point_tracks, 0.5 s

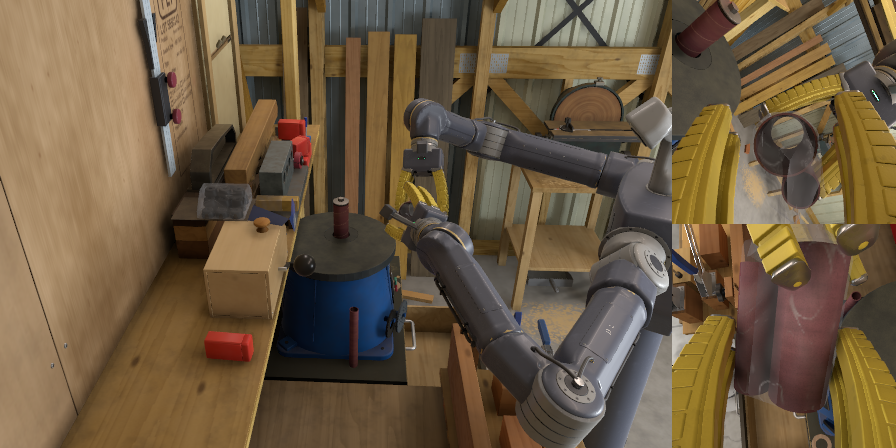R 199 -23 1369, -7 98 -21, -96 0 29, 78. L 152 -34 1322, -22 -35 91, 38 -89 -25, 81. Camera 1972, -1 -86 -50
0: (422.4, 163.9, 1.394)
1: (441.7, 213.2, 1.355)
2: (399.6, 213.2, 1.384)
10: (421.8, 226.8, 1.212)
11: (412.1, 187.7, 1.310)
12: (393.7, 227.9, 1.334)

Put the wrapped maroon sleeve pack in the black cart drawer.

0: (424.6, 163.7, 1.434)
1: (443.2, 211.5, 1.394)
2: (403.3, 211.8, 1.423)
10: (422.3, 231.8, 1.150)
11: (408.9, 195.1, 1.254)
12: (390.4, 237.9, 1.269)
